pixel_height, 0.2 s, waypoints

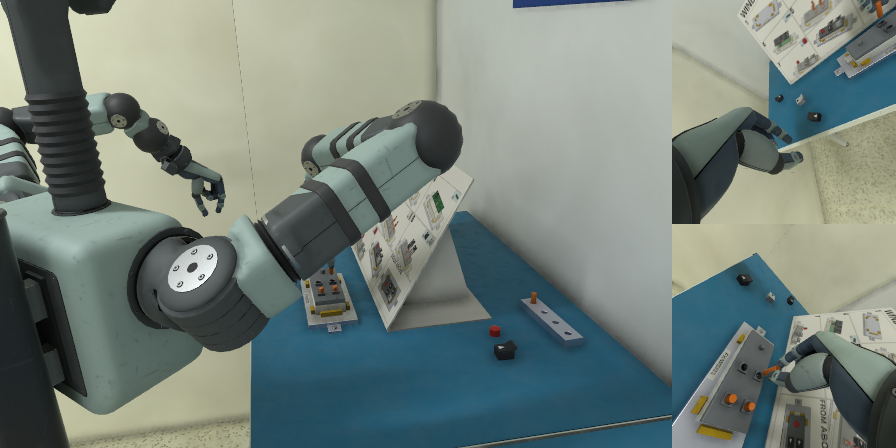R -33 429 957, 1 100 4, 11 -4 99, 0, tips 13 32 105, 14 48 105, 6 38 52, -8 36 47. L -292 368 1125, 0 100 0, -84 0 -55, 8, tips 13 -25 105, 13 -54 106, 5 -36 62, -8 -34 55. Base. Camera 517, -2 35 94, 100 6 0

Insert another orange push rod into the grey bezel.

R331261084503500500500t501509497i502491497m500500500r500500500 L211208149500500500501t500500500i500500500m500500500r500500500 B500500500
